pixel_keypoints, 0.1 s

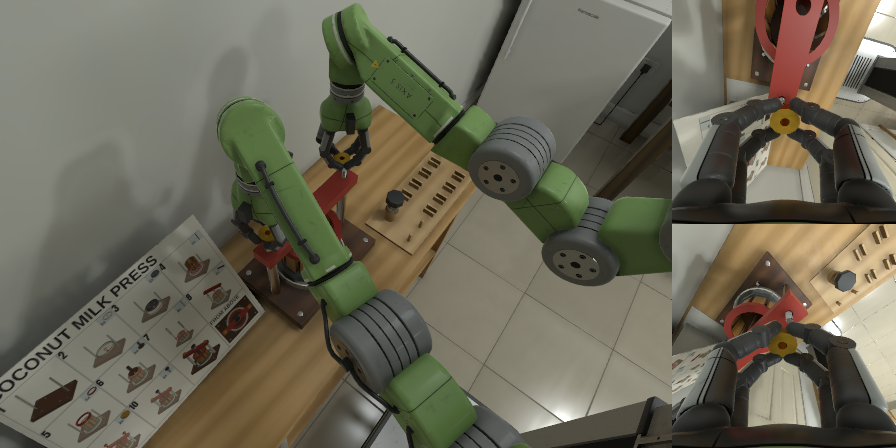R 14 -131 836, -3 63 77, 99 -11 13, 3, tips 20 -9 145, 18 10 144, -18 6 143, -18 -9 144. L -122 18 738, -5 54 84, 89 41 -21, 8, tips 19 13 145, 18 -11 144, -18 -10 144, -18 11 144. Base. Camera 928, 5 -54 -84

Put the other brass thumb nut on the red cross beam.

R510328513504403512513399514t498511495i500482491m500486493r500517492 L423460517435520518424515514t499489495i501516493m501515493r501483492 B500500500
